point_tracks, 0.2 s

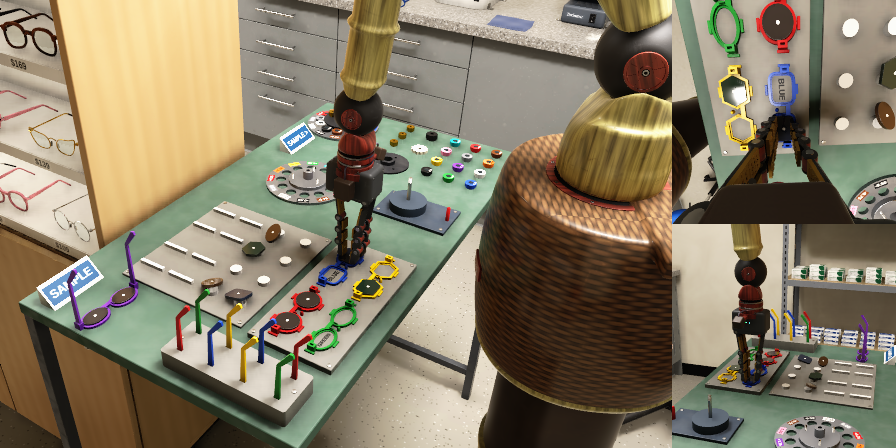R 27 43 1247, -4 83 56, -86 -31 40, 20. Base. Camera 754, 3 -83 -55
0: (352.6, 191.3, 1.180)
1: (358.8, 249.5, 1.239)
2: (340.1, 242.6, 1.255)
base: (0.000, 0.000, 0.000)

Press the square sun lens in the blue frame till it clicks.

0: (352.4, 194.4, 1.183)
1: (358.6, 252.3, 1.242)
2: (340.1, 245.5, 1.258)
